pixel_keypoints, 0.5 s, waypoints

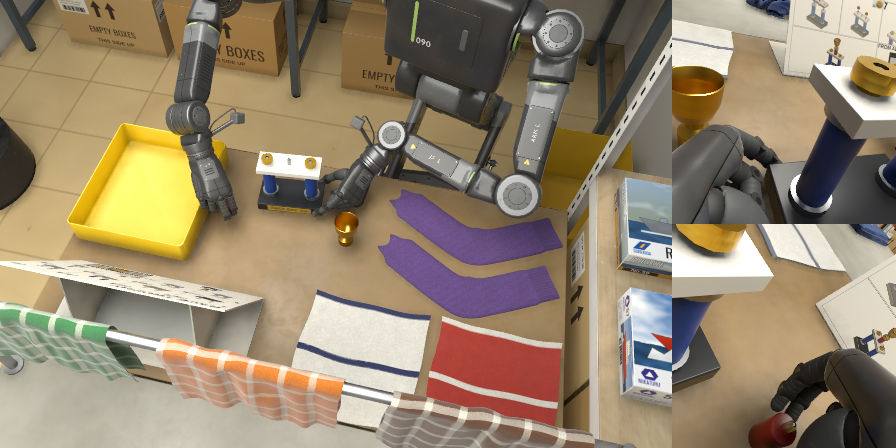R -256 -44 1379, -1 53 85, 43 77 -48, 30, tips 15 25 125, 24 71 125, 6 69 126, -10 40 66, -21 39 59. L -38 -64 1411, -77 27 58, 11 -84 54, 49, tips 15 -4 125, 15 -92 126, 6 -43 65, -10 -41 58, -21 -40 53. Base. Camera 1173, 1 -54 -84

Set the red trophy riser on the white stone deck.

R381423500386460498391480502t499503500i500492501m500495500l500500500 L523435500485445497481472503t502466496i502535497m500499498r499499498l500500500 B500500500
